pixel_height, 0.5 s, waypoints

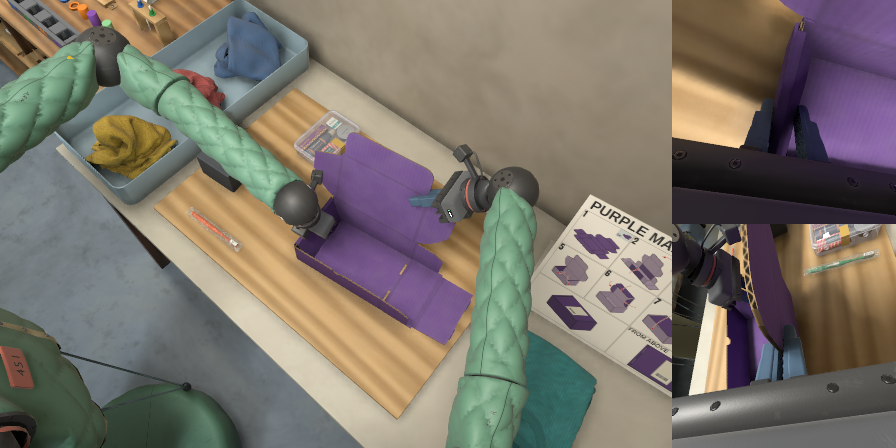R 155 894 546, -71 63 31, 54 21 82, 2. L -57 1047 564, 17 95 26, 85 0 -53, 24. Base. Camera 1108, -1 88 48, 100 1 0

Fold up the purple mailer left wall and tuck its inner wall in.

R416199214499499501498 L323220049516502491491 B500500500
